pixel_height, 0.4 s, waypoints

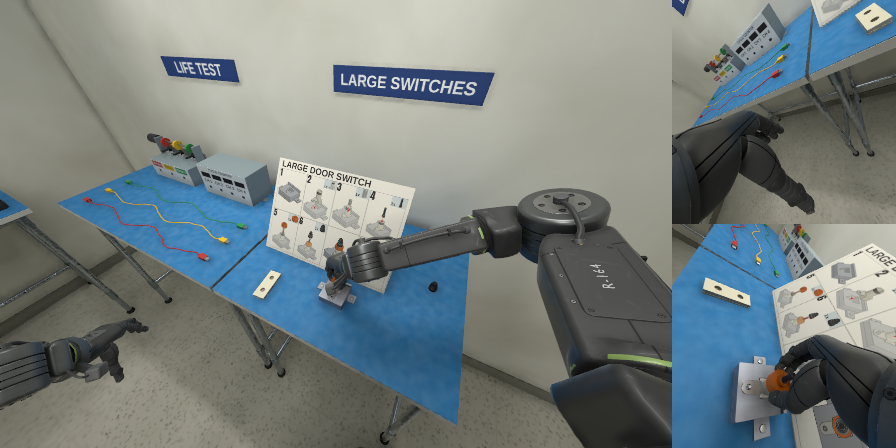R -1 508 355, -1 100 0, -48 0 88, 24, tips 11 21 104, 21 57 106, 6 58 105, -8 36 47, -18 34 43. L -453 530 191, 0 100 0, 17 0 -99, 81, tips 13 10 103, 18 -89 104, 3 -90 105, -11 -90 102, -24 -88 86. Base. Head -10 40. Camera 566, 0 65 76, 100 1 0

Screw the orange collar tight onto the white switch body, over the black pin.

R336280057501487500506t500496500i500503500m500503500r500499500l501499501 L131350036 B500500500 E500500
